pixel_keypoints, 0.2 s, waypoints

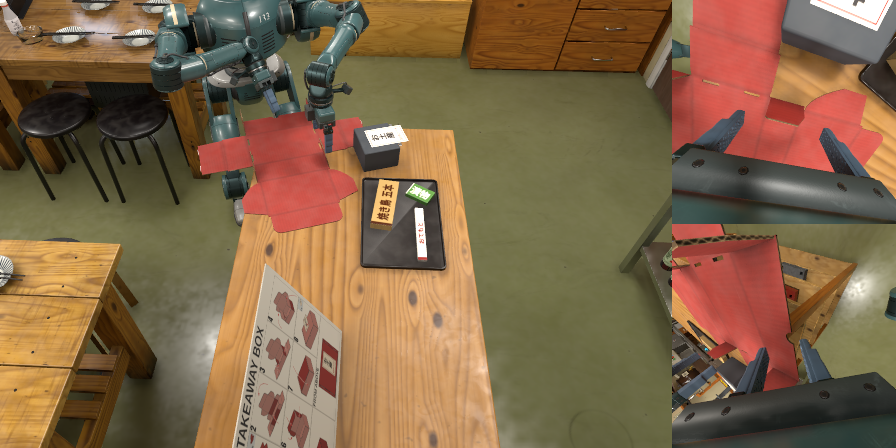R -200 -381 1700, 40 88 24, -25 -15 96, 44. L -40 -256 1511, 1 65 76, 32 72 -62, 105. Base. Camera 1940, 0 -64 -77

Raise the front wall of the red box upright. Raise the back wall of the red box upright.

R431273506447324505444326505 L486322508493391507482352507 B500500500
